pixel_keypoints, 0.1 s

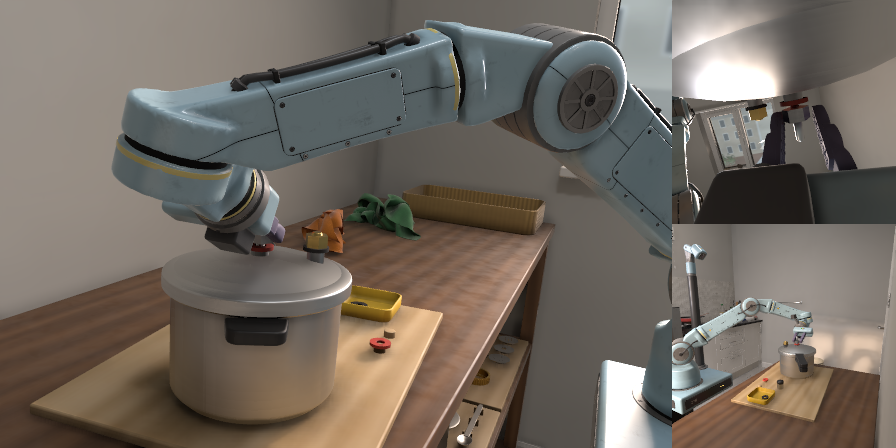R -68 7 623, 26 34 90, -93 -15 32, 29. Camera 335, 8 -97 -21

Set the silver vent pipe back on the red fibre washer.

R384439501459516499410503503
